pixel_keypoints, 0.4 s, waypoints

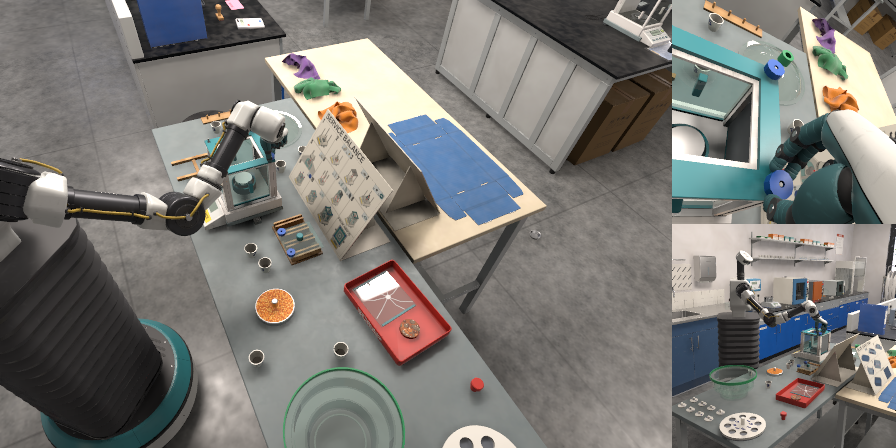R -203 -211 1309, -6 64 77, -4 -77 64, 19, tips 15 30 124, 24 64 125, 6 64 125, -10 40 64, -21 39 58. Base. Camera 1123, 6 -64 -76

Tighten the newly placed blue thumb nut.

R431349501432400504435393497t502519494i498491498m500491496r500500495l500501497 B500500500
